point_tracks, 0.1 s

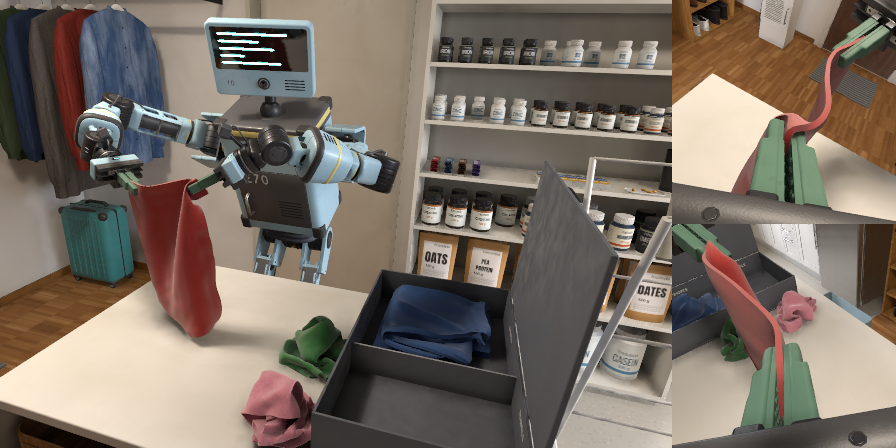R -483 -84 1062, 70 56 -45, -65 24 -72, 3. L -321 -83 1004, -89 45 10, -7 -35 93, 3. Base. Camera 1467, 4 -94 -35
0: (111.8, 163.5, 1.115)
1: (140.0, 187.2, 1.070)
2: (130.6, 188.9, 1.053)
10: (239.9, 162.5, 0.991)
11: (195.5, 185.3, 1.014)
12: (193.2, 188.0, 0.993)
base: (0.000, 0.000, 0.000)

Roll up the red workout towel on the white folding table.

0: (112.0, 163.5, 1.116)
1: (139.5, 187.3, 1.069)
2: (131.4, 188.8, 1.055)
10: (240.1, 162.3, 0.991)
11: (195.6, 185.4, 1.013)
12: (193.6, 187.8, 0.995)
